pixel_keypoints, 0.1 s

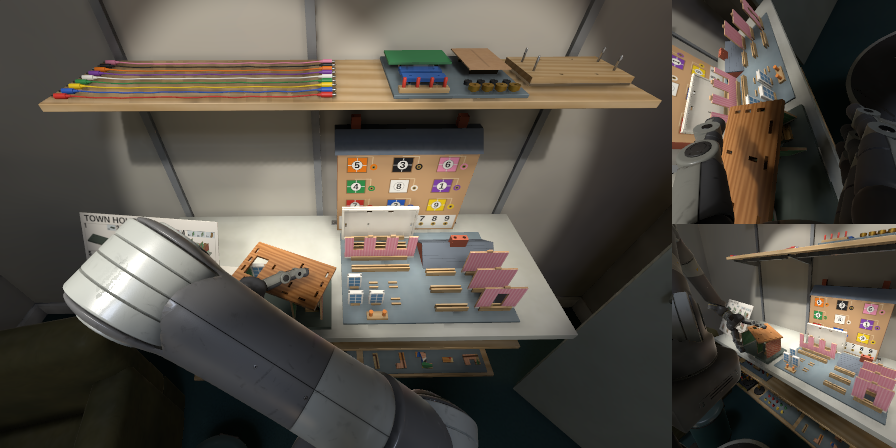R -114 217 833, 74 27 61, -25 96 -12, 152, tips 0 -93 176, 30 91 178, 0 91 178, -30 90 178. Base. Camera 889, 0 -72 -70

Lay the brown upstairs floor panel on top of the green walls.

R418602497467576507444666484t500500500i500500500m500500500r500500500 B500500500
